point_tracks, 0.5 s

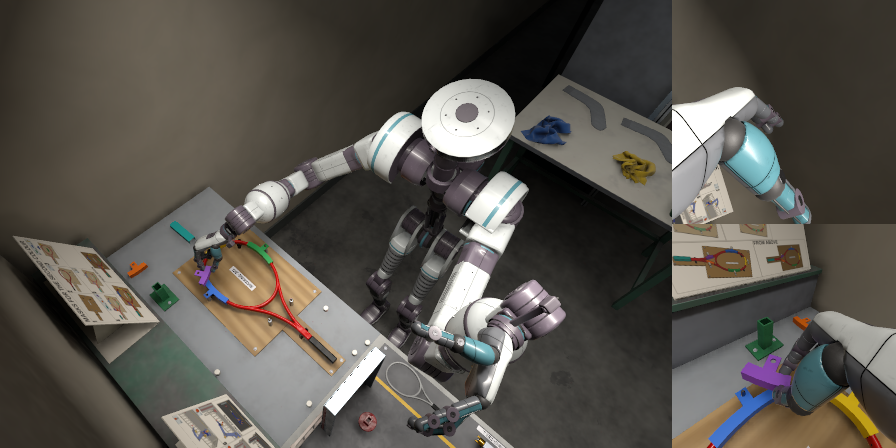R -485 164 1626, -13 84 52, -98 -18 4, 5, tips 21 40 153, 24 75 154, 9 55 78. L 136 240 680, -98 -9 -19, 4 -96 28, 119, tips 21 14 152, 30 -130 154, 6 -130 154. Base. Camera 1596, 5 -56 -83
0: (206.2, 240.4, 1.563)
1: (210.2, 267.0, 1.625)
2: (203.9, 265.8, 1.627)
3: (0.021, 0.040, 0.153)
4: (0.024, 0.075, 0.154)
5: (0.009, 0.055, 0.078)
10: (490.1, 376.4, 0.702)
11: (420.3, 329.3, 0.699)
12: (421.9, 422.2, 0.660)
13: (0.021, 0.014, 0.152)
14: (0.030, -0.130, 0.154)
15: (0.006, -0.130, 0.154)
base: (0.000, 0.000, 0.000)

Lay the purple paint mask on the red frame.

0: (224.7, 258.1, 1.533)
1: (236.3, 282.4, 1.601)
2: (231.1, 284.4, 1.595)
3: (0.023, 0.053, 0.149)
4: (0.026, 0.063, 0.150)
10: (490.0, 376.3, 0.702)
11: (420.2, 329.3, 0.699)
12: (421.9, 422.2, 0.660)
13: (0.021, 0.013, 0.152)
